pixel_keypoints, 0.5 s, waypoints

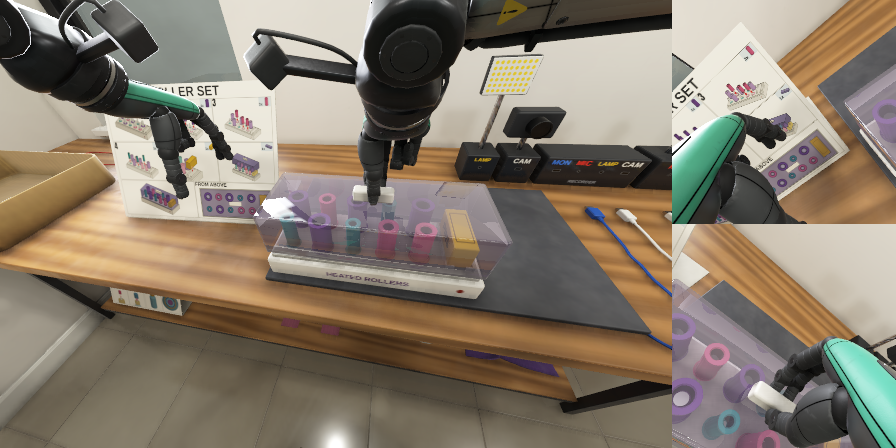R 57 -50 329, 6 73 68, 17 -68 71, 13, tips 16 33 125, 24 61 126, 6 60 125, -10 43 56, -22 41 51. L -209 -87 356, 6 72 70, -19 69 -70, 96, tips 15 8 124, 24 -103 125, 6 -103 125, -10 -40 66, -21 -39 60. Base. Camera 357, -6 -72 -69

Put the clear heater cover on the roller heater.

R544328532537462537537450510t502522492i498488496m500491496r500500500l500500500 L322287506345447507387393498t500501500i500500500m500500500r500500499l500500500 B500500500
